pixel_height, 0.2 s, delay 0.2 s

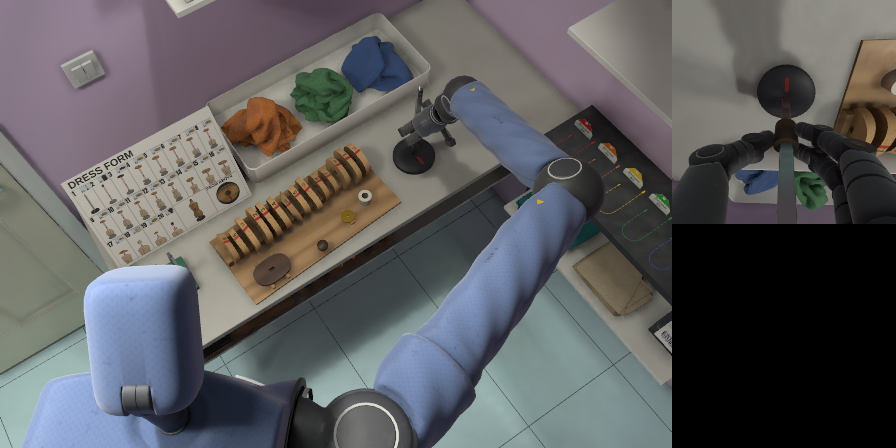R 145 1533 1062, -24 90 36, -85 -1 -53, 23, tips 0 -23 176, 15 23 178, -15 22 178. Base. Camera 1668, -5 89 45, 100 5 0

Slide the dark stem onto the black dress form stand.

R415144065501500500485t500506498i500494498m500495498
